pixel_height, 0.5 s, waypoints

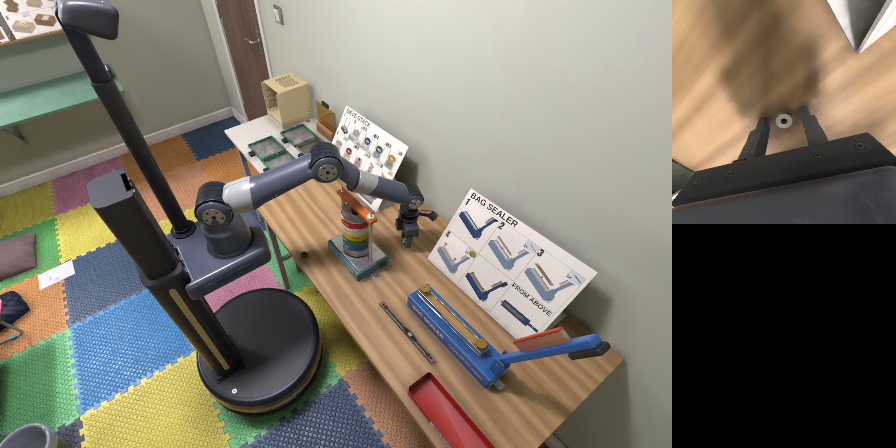R 205 1038 896, 0 100 0, 15 0 -99, 45. Base. Camera 1051, -5 72 69, 100 6 0

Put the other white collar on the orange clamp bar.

R405239013500500500465 B500500500
